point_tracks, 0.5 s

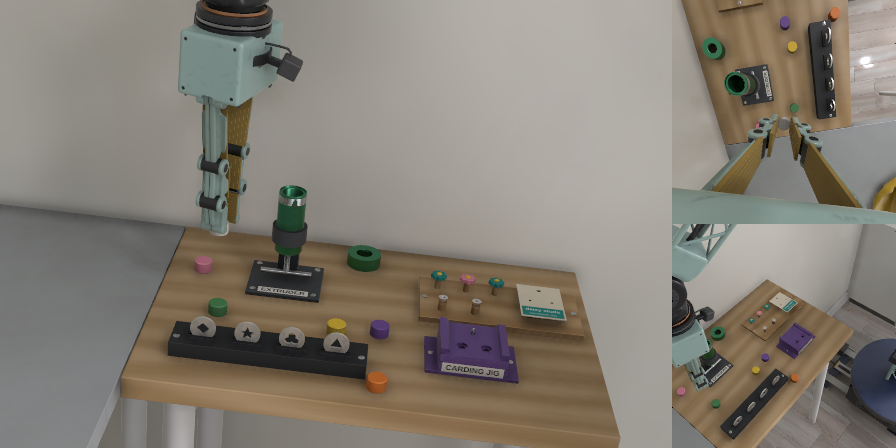R -146 -20 1360, -11 89 44, -36 38 -85, 24. Camera 734, 10 -89 -44
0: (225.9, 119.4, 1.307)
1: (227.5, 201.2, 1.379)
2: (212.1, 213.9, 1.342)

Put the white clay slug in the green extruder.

0: (272.3, 68.5, 1.323)
1: (272.2, 152.4, 1.393)
2: (258.9, 163.2, 1.358)
